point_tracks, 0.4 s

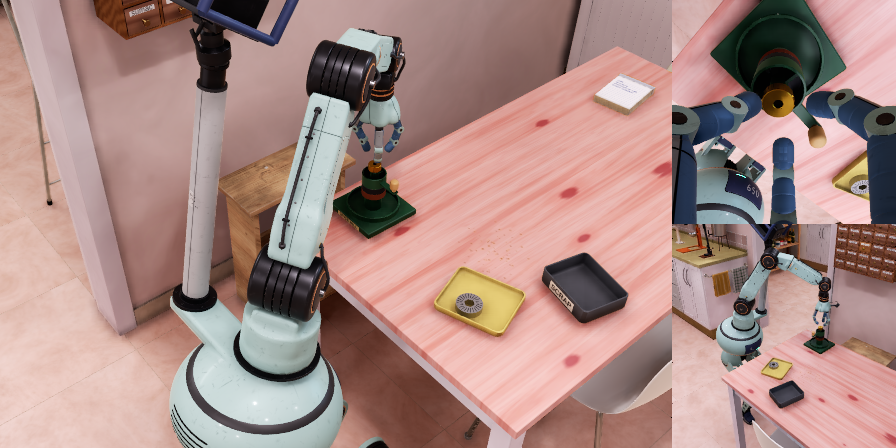R 95 -169 1876, 0 74 67, 85 35 -39, 38, tips 0 -27 146, 24 14 147, -24 13 147. Base. Camera 2056, 0 -74 -67
0: (378.5, 104.7, 1.795)
1: (365.6, 144.9, 1.887)
2: (387.9, 152.9, 1.864)
3: (0.000, -0.027, 0.146)
4: (0.024, 0.014, 0.147)
5: (-0.024, 0.013, 0.147)
base: (0.000, 0.000, 0.000)

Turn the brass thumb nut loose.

0: (376.6, 109.8, 1.799)
1: (370.9, 146.0, 1.901)
2: (378.3, 161.2, 1.859)
